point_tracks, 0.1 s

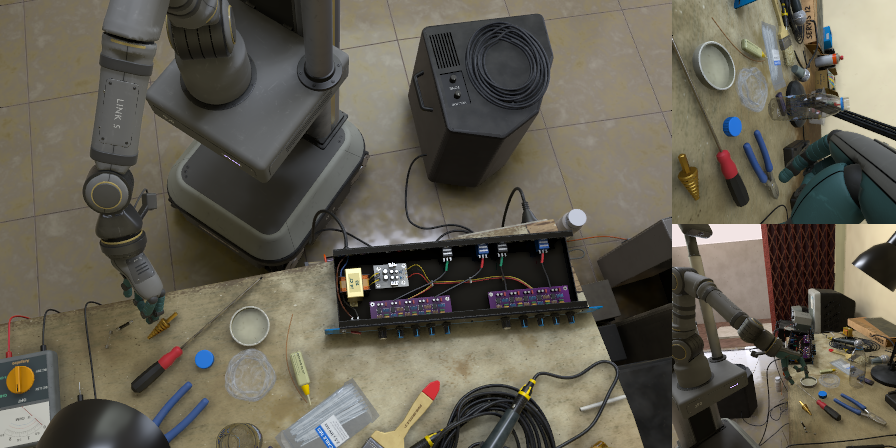R -314 130 995, -39 60 70, 67 70 -22, 29, tips 12 11 104, 13 68 105, 6 36 62. Camera 1806, 0 -30 -95
0: (152.2, 262.8, 0.910)
1: (129.1, 293.2, 1.000)
2: (147.5, 315.5, 0.989)
3: (0.012, 0.011, 0.104)
4: (0.013, 0.068, 0.105)
5: (0.006, 0.036, 0.062)

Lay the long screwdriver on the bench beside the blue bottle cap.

done
